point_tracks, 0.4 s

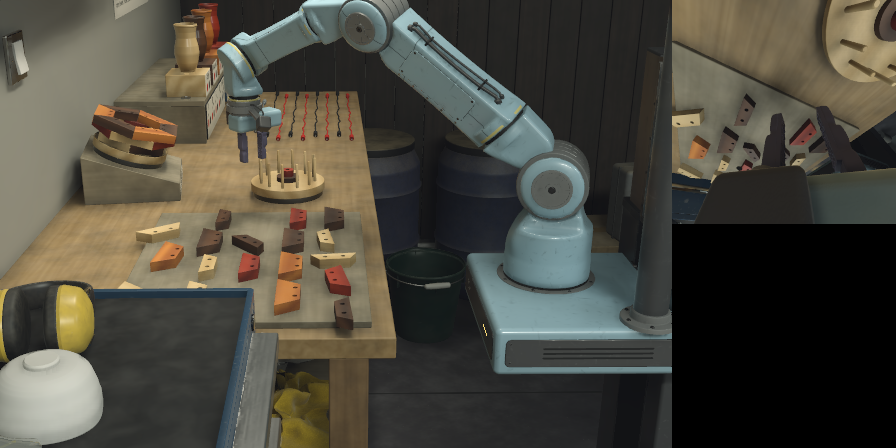R -180 -137 1786, 0 94 34, 75 -23 62, 33. Camera 603, 0 -94 -34
0: (243.0, 95.5, 1.745)
1: (234.4, 157.2, 1.769)
2: (256.0, 152.4, 1.802)

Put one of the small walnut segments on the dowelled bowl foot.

0: (216.9, 113.9, 1.684)
1: (206.3, 175.6, 1.721)
2: (234.0, 174.2, 1.728)
